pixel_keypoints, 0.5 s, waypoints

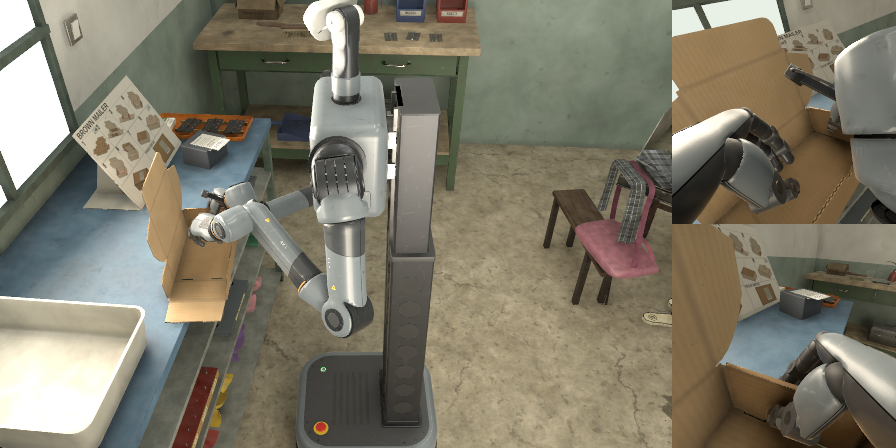R -381 -27 1849, -53 64 55, -7 -68 73, 4, tips 17 25 122, 23 46 123, 6 45 123, -13 48 120. L -328 35 1658, 0 47 88, 88 41 -22, 17, tips 17 -30 123, 25 -63 124, 6 -63 125, -14 -63 121. Base. Camera 1981, -2 -79 -61

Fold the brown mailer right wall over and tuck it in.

R390445500373487502373482498t501512497i499488494m500495497r500500499 L364488505377520507367503509t500500500i500500500m500500500r500500500 B500500500
